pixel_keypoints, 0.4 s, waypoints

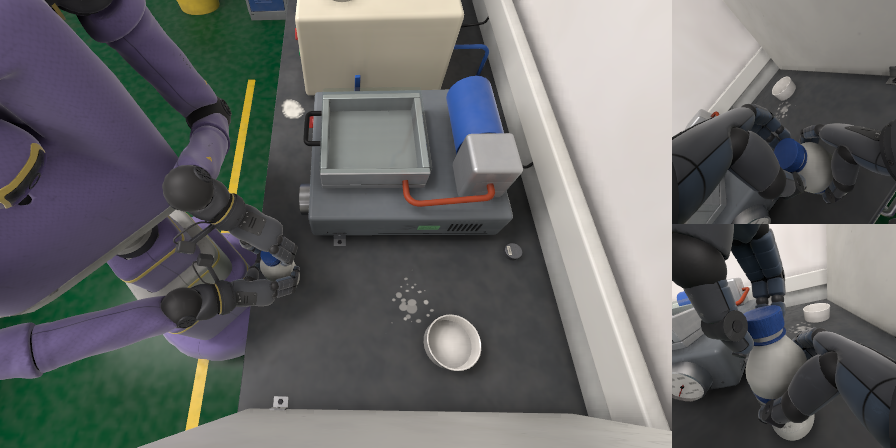R -126 97 698, 32 -40 86, 93 32 -19, 61, tips 17 2 106, 26 79 107, 7 79 107. L -128 57 625, 4 41 91, -96 -24 15, 47, tips 17 -9 105, 26 -71 107, 7 -71 107. Camera 754, -3 -42 -90

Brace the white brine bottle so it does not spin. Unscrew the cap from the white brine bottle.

R412614500429557498455572502t502529498i500479497m500488499 L419504499430518514440566483t500500500i500499500m500500500
